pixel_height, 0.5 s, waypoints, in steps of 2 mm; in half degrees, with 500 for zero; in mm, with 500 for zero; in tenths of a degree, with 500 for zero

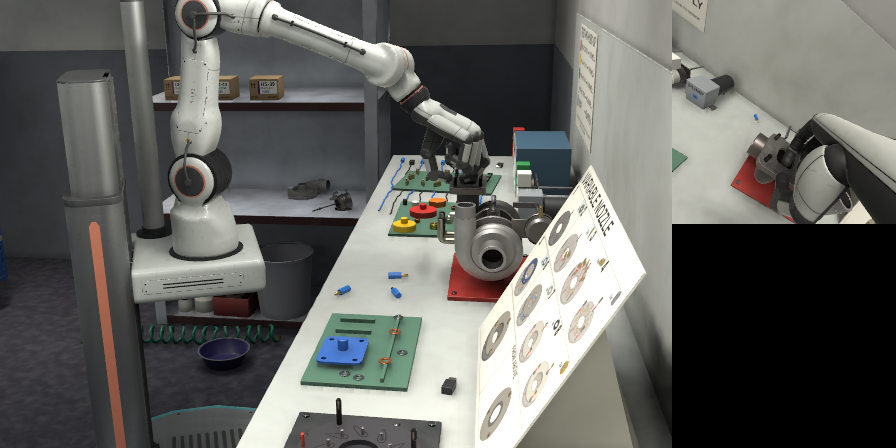R 243 449 1697, 3 100 0, 98 -2 -20, 3, tips 24 48 154, 26 82 156, 9 63 92, -14 60 82, -31 59 74. Base. Camera 1450, -1 30 95, 100 3 0

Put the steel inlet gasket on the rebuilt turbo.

R456184501501499501503t500498500i500502500m500500500r500500500l500500500 B500500500
